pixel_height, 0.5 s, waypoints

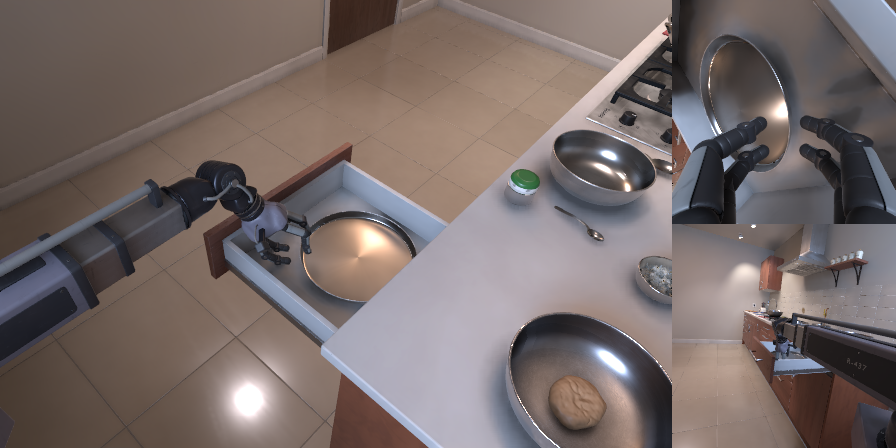R -36 796 687, 55 83 8, -82 56 -12, 36, tips 18 -26 147, 18 26 147, -18 26 147, -18 -26 147. Camera 846, 5 72 69, 100 -7 0

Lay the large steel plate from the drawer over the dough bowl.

R298253031497499519483t500510500i500491500m500491500r500509500
